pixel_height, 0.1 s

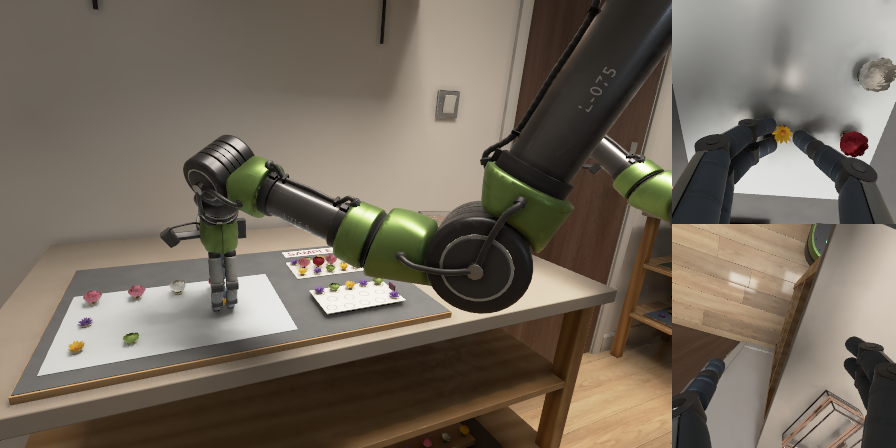R 556 214 953, 0 100 -1, -70 0 -71, 123, tips 0 -71 145, 12 70 146, -12 70 146. L -178 307 596, 0 100 1, -39 0 92, 16, tips 0 18 146, 12 -16 147, -12 -14 147. Base. Camera 337, 1 28 96, 100 -4 0

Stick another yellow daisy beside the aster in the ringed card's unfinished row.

R553208124500500500501t500500500i500501500m500501500 L221295030500500500484t500495499i500504499m500503500 B500500500
